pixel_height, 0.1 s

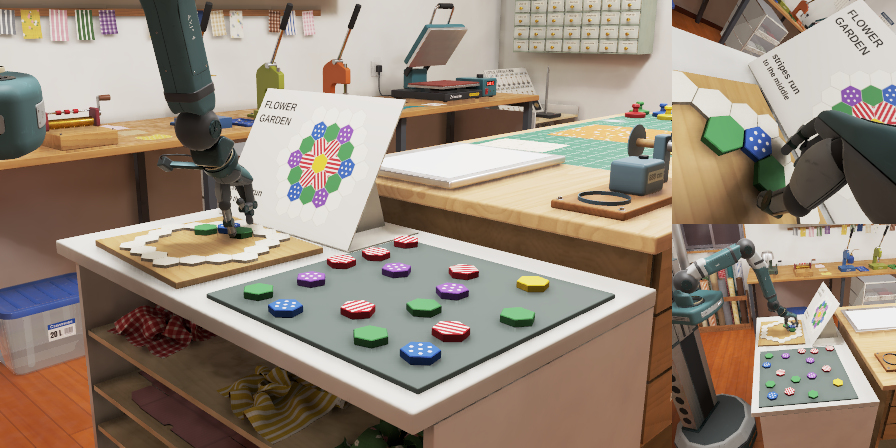R -185 361 1380, 10 99 4, 37 -8 93, 35, tips 15 13 124, 16 83 125, 7 43 74. Base. Camera 399, 0 25 97, 100 1 0

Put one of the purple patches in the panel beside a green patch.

R241215054500502500499t500500500i500497500m500500500 B500500500
